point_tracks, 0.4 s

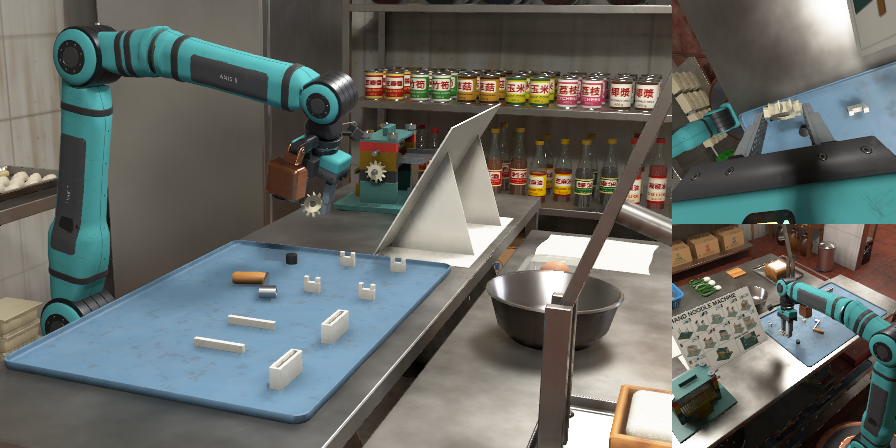R -45 -42 1735, -15 83 54, 82 41 -41, 50. Base. Camera 495, 0 -97 -25
0: (320.5, 147.1, 1.670)
1: (297.3, 194.0, 1.749)
2: (326.4, 208.5, 1.721)
base: (0.000, 0.000, 0.000)

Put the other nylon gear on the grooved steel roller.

0: (341.0, 135.4, 1.778)
1: (325.6, 174.3, 1.873)
2: (350.4, 185.2, 1.853)
